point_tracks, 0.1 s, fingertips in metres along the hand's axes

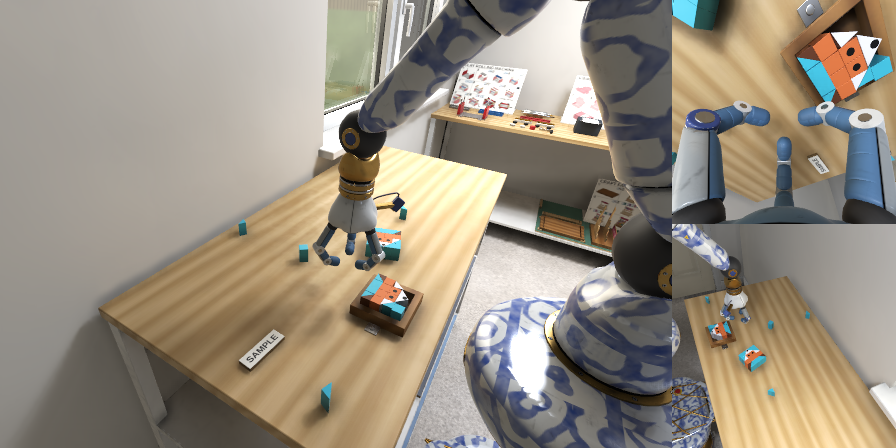R 23 73 675, -7 85 53, -13 51 -85, 35, tips 0 -26 133, 22 13 133, -22 13 133. Base. Camera 489, 5 -85 -52
0: (353.0, 206.5, 0.612)
1: (348.3, 252.3, 0.698)
2: (345.3, 269.6, 0.652)
3 thumb: (0.000, -0.026, 0.133)
4 index: (0.022, 0.013, 0.133)
5 middle: (-0.022, 0.013, 0.133)
base: (0.000, 0.000, 0.000)

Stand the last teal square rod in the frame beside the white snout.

0: (328.2, 195.9, 0.653)
1: (330.0, 240.9, 0.738)
2: (319.9, 255.2, 0.694)
3 thumb: (0.000, -0.025, 0.133)
